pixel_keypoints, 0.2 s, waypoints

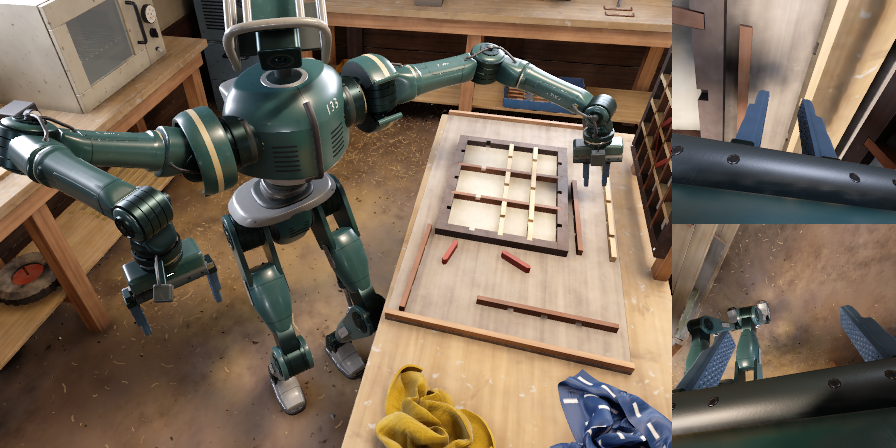R -253 141 830, 5 75 66, -85 38 -36, 110. L 688 -114 1338, 25 76 60, 91 1 -41, 31. Base. Camera 1715, -5 -74 -67

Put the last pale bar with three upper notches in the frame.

R326550500 L773388487780445487758446488 B500500500
